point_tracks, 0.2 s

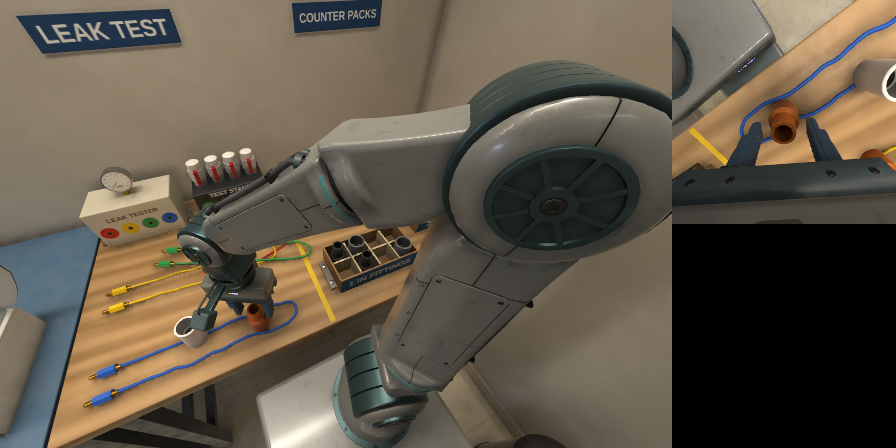R -165 172 509, 1 70 71, -100 -6 8, 53. Base. Head -26 46. Camera 547, 0 -70 -72
0: (235.8, 275.4, 0.423)
1: (270.8, 310.0, 0.506)
2: (235.8, 306.8, 0.511)
base: (0.000, 0.000, 0.000)
head: (-0.449, 0.800)

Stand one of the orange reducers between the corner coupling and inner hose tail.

0: (235.8, 275.5, 0.423)
1: (261.1, 309.2, 0.507)
2: (245.3, 307.7, 0.510)
head: (-0.451, 0.800)
